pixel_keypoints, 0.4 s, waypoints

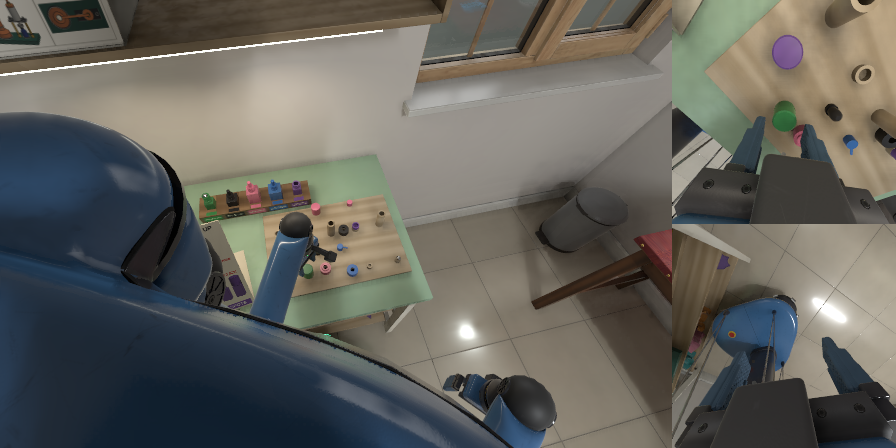R 304 398 647, 0 51 86, 82 49 -29, 94. L -93 123 865, 0 51 86, 55 -72 43, 48. Base. Head 30 59. Camera 891, 0 -51 -86

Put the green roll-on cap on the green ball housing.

R657761500 L467543551476554546466581544 B500500500
